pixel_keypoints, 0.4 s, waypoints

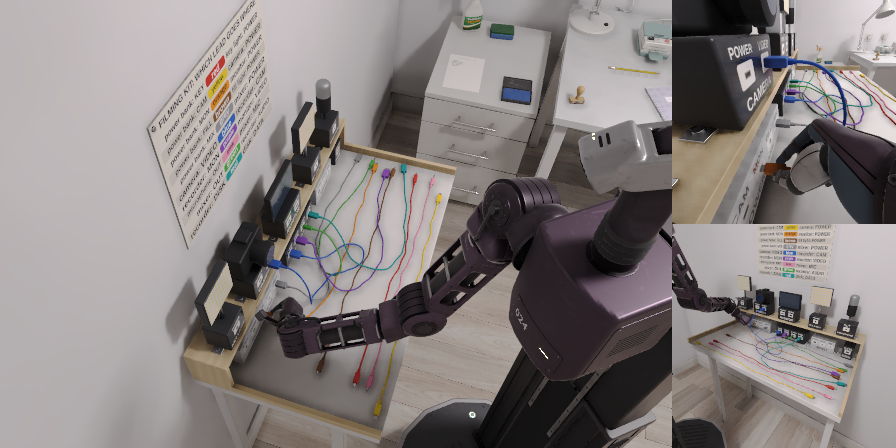R -150 213 1390, -60 28 75, 46 -64 61, 1, tips 9 30 104, 13 49 106, 6 38 53, -9 36 47, -18 35 43. Base. Camera 2048, 0 -62 -78

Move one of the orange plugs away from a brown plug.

R461619500431636501435630498t509527487i506473486m500500500r500500500l500500500 B500500500
